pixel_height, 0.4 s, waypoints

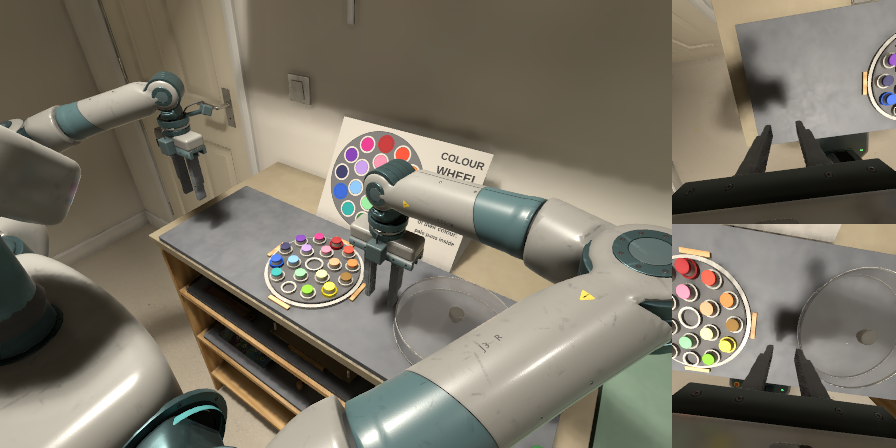R 84 574 518, 0 100 1, 81 1 -59, 40. L -377 517 827, 0 100 0, 81 0 -58, 44. Base. Camera 664, -1 61 80, 100 1 0

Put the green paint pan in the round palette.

R425331089499500500500 L193190146 B500500500
